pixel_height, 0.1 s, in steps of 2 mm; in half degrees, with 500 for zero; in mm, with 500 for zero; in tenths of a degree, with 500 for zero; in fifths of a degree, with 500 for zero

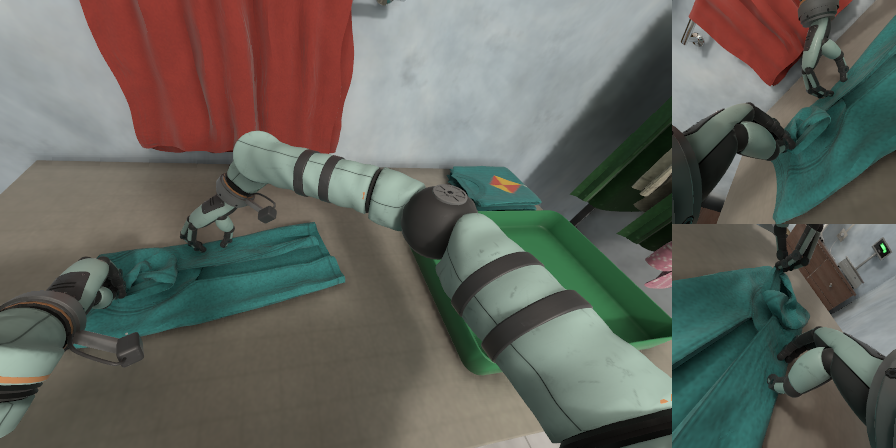R -179 423 336, 0 100 0, -95 0 -31, 27, tips 14 25 103, 18 61 104, 4 68 104. L -262 378 197, -11 95 30, 31 31 -90, 0, tips 12 -49 98, 17 -37 100, 4 -41 97. Base. Head -21 24. Camera 1160, 10 70 70, 99 -13 0

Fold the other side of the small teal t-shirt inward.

R214243368500500500487t500505499i500494499m500492499 L118299387502500501581t521564502i492448502m505450510 B500500500
